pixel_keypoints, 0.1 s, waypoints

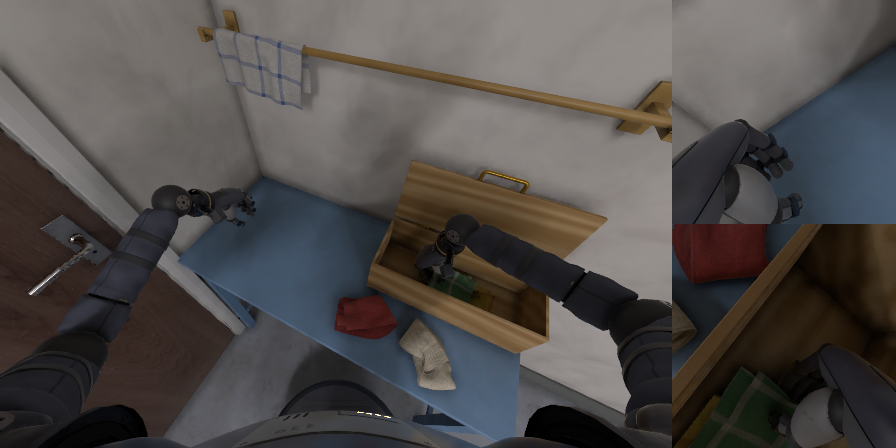R 290 163 741, 46 71 53, -77 1 64, 11, tips 15 35 123, 21 61 125, 4 62 125, -13 62 122, -28 62 109. L -264 -19 747, 14 54 83, -45 78 -43, 25, tips 15 -27 124, 21 -67 125, 4 -66 125, -13 -67 121, -27 -69 109. Base. Head 0 52. Camera 721, 0 -61 -79

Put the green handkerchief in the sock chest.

R587542499605584494590581505t500492501i500504500m500504500r500503500l500505500 L390449500404500497415478503t500500500i500499500m500500500r500501500l500500500 B500500501
